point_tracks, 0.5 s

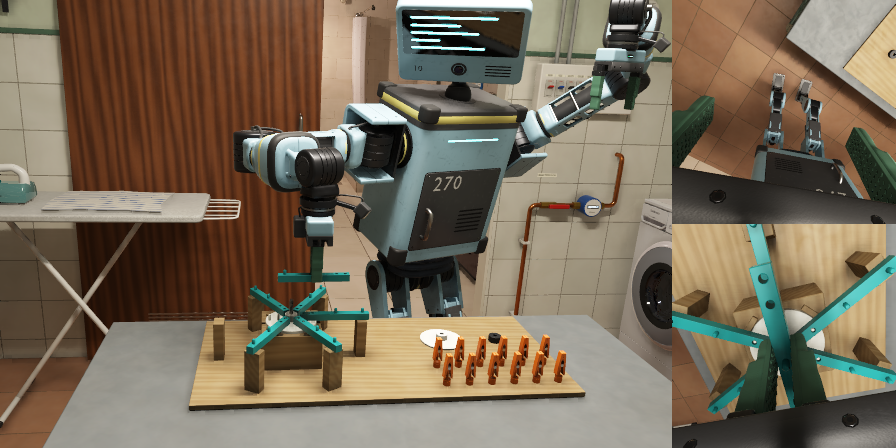R -38 96 1114, -4 96 27, 12 27 -95, 13. L 636 -275 1330, -4 96 27, -88 9 -47, 110. Base. Camera 1445, 4 -96 -27
0: (317.0, 212.7, 1.081)
1: (314.4, 269.9, 1.129)
2: (316.0, 276.0, 1.098)
10: (620.8, 48.9, 1.298)
11: (592.7, 103.3, 1.300)
12: (629.7, 103.4, 1.360)
base: (0.000, 0.000, 0.000)

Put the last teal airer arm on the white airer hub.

0: (257.0, 224.2, 1.080)
1: (256.5, 282.3, 1.122)
2: (256.5, 286.2, 1.103)
10: (620.8, 48.9, 1.298)
11: (592.8, 103.3, 1.300)
12: (629.8, 103.4, 1.360)
